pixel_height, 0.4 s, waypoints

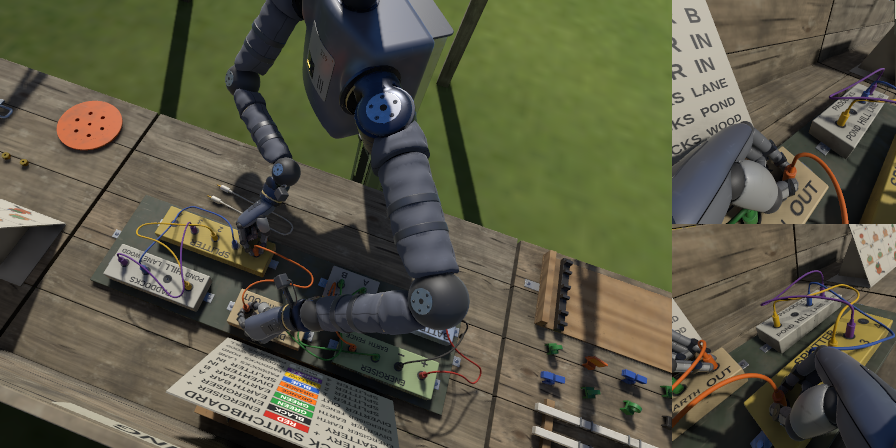R -123 1008 394, 14 72 -68, -98 3 -17, 1, tips 17 36 123, 17 59 125, 7 45 63, -10 43 56, -22 42 51. L -130 1008 237, -40 75 52, 76 -5 65, 0, tips 16 -37 124, 16 -60 126, 7 -45 63, -10 -43 56, -22 -42 51. Base. Camera 1081, 8 90 43, 100 -9 0

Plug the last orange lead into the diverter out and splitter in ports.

R256250069501500505499t504534483i506465480m500500500r500500500l501499500 L248308069497500502499t504463480i507538479r500501500l500500500 B500500500
